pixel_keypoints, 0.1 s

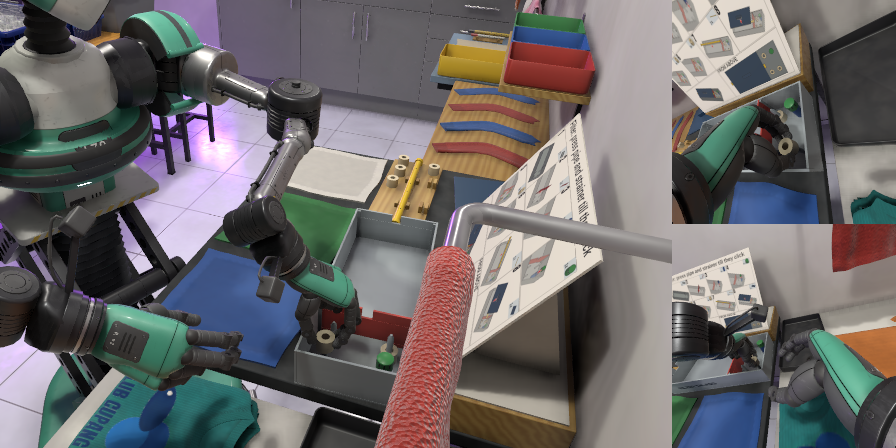R -153 133 648, 40 15 90, 83 35 -43, 50, tips 15 14 125, 24 79 126, 6 79 125, -10 40 66, -21 39 60. L -16 167 785, -9 83 56, -99 -1 -15, 20, tips 14 -29 124, 24 -63 126, 6 -64 126, -10 -43 56, -22 -42 51. Base. Camera 664, 4 -82 -57

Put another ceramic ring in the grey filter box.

R304666500t500500500i499500500m500500500r500500500l500500500 L495578504480671505496670502t502483495i499509497m500508497r500501500l500500500 B500500500
